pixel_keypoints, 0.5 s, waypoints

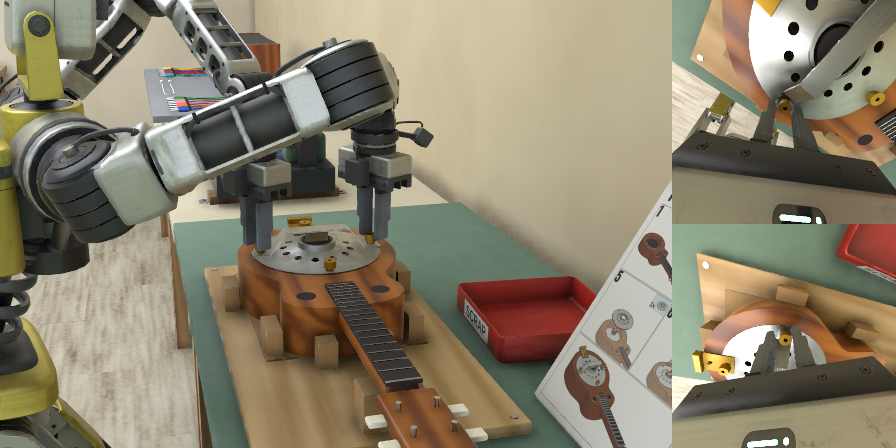R 57 7 1219, 0 95 31, 65 24 -72, 23. L -115 22 1173, 0 95 31, 65 24 -72, 23. Base. Camera 485, 0 -95 -31

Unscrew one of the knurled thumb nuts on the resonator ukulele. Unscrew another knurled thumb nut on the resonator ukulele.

R538391495540500498533514492 L418400504414526501427512507 B500500500
